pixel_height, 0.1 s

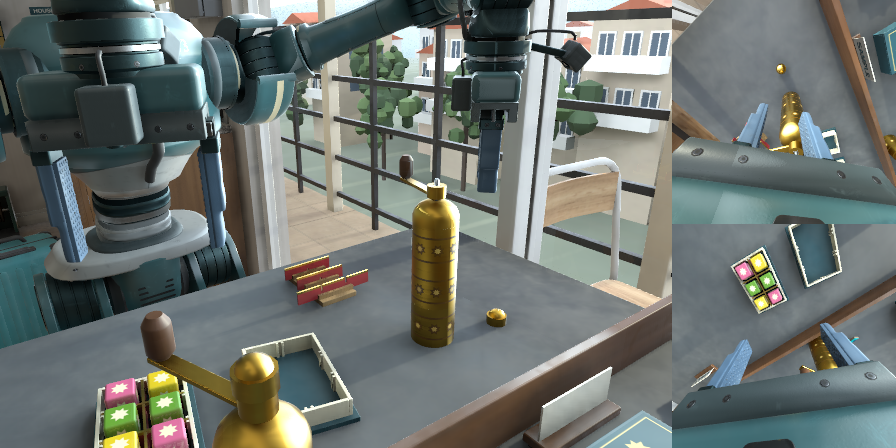R -148 142 358, 0 100 -1, 99 0 16, 92. L 172 173 589, -1 100 2, -24 1 -97, 43. Base. Camera 382, -1 36 93, 100 4 0

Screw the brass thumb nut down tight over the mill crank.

R145235240 L497199175500461499500 B500500500
